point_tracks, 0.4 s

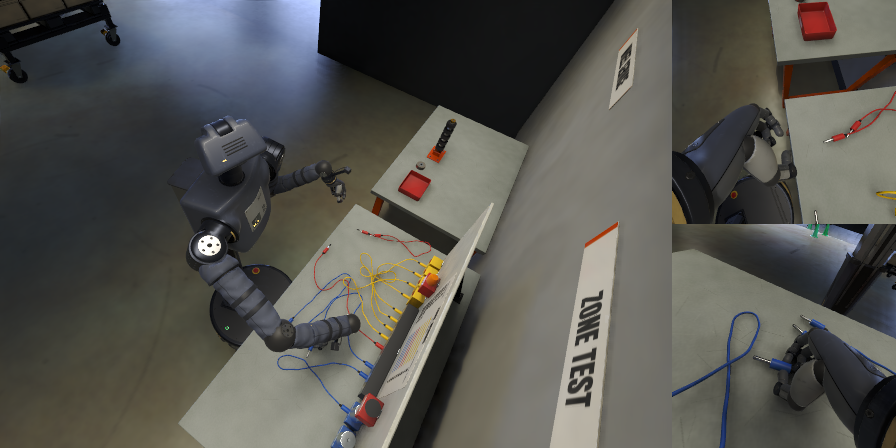R -98 490 1253, -27 81 52, -90 -40 15, 2, tips 18 34 106, 18 58 108, 6 43 66, -10 41 59, -21 39 53. L 33 -110 1511, 21 90 37, -29 42 -86, 14, tips 17 -27 107, 17 -67 108, 6 -44 74, -10 -40 66, -21 -39 59. Base. Camera 1311, 11 -56 -82
0: (317.9, 325.9, 1.191)
1: (313.1, 346.2, 1.252)
2: (308.2, 343.7, 1.255)
3: (0.018, 0.034, 0.106)
4: (0.018, 0.058, 0.108)
5: (0.006, 0.043, 0.066)
6: (-0.010, 0.041, 0.059)
7: (-0.021, 0.039, 0.053)
10: (336.5, 176.6, 1.467)
11: (340.8, 201.6, 1.497)
12: (342.7, 199.1, 1.526)
13: (0.017, -0.027, 0.107)
14: (0.017, -0.067, 0.108)
15: (0.006, -0.044, 0.074)
16: (-0.010, -0.040, 0.066)
17: (-0.021, -0.039, 0.059)
base: (0.000, 0.000, 0.000)

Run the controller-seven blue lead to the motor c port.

0: (317.1, 325.7, 1.164)
1: (311.5, 346.1, 1.225)
2: (307.1, 343.4, 1.229)
3: (0.019, 0.043, 0.101)
4: (0.020, 0.048, 0.102)
5: (0.006, 0.044, 0.063)
6: (-0.011, 0.042, 0.056)
7: (-0.021, 0.040, 0.052)
13: (0.017, -0.026, 0.106)
